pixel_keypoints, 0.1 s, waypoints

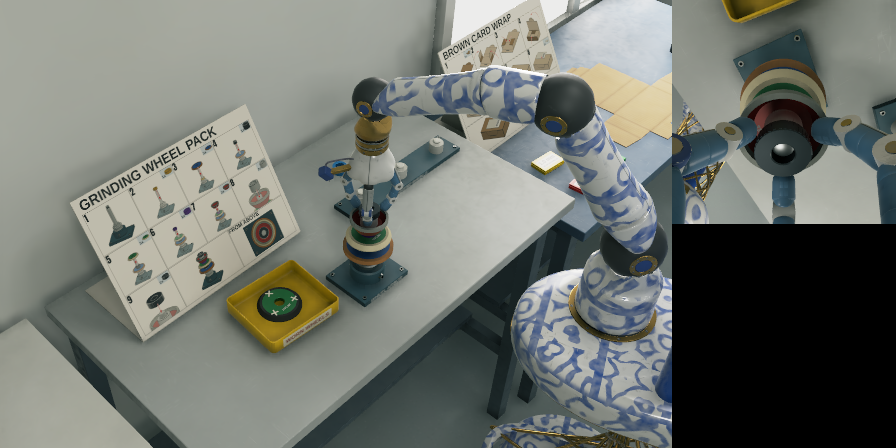R 64 -30 1643, 0 73 69, 13 -68 72, 45, tips 0 -30 147, 26 16 147, -26 15 147. Base. Camera 2140, 0 -73 -68

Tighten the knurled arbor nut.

R534402500539493499525458500t500500500i501500500m501500500 B500500500
